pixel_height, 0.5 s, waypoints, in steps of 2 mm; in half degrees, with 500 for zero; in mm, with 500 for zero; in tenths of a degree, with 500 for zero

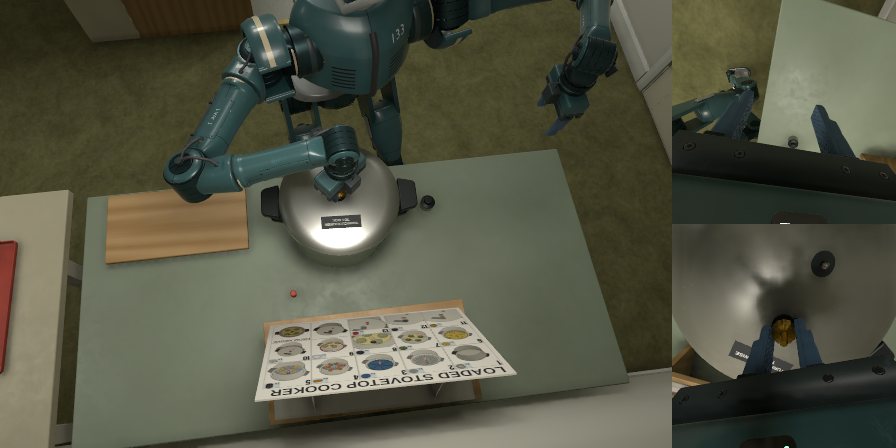R 16 971 426, 0 100 0, 69 0 72, 25. L 502 940 606, 0 100 0, 12 0 -99, 70. Base. Camera 1962, 1 94 34, 100 -1 0

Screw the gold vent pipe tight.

R338191496500634500489 L547115511500500500500 B500500500
